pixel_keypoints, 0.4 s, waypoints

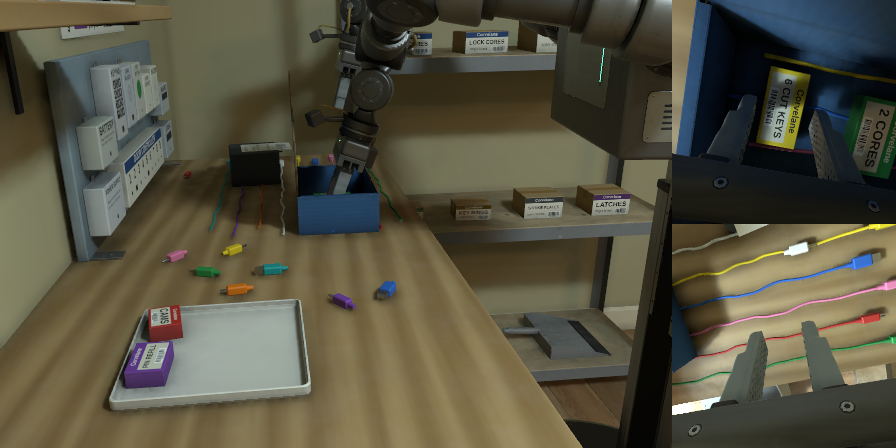R 6 -275 1391, -24 92 30, -7 -32 94, 31. L -5 -46 1114, -33 90 28, -7 -32 94, 46. Base. Camera 371, -2 -94 -33

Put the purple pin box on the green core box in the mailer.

R515240500502322500501317500 L534319425508410439512429415
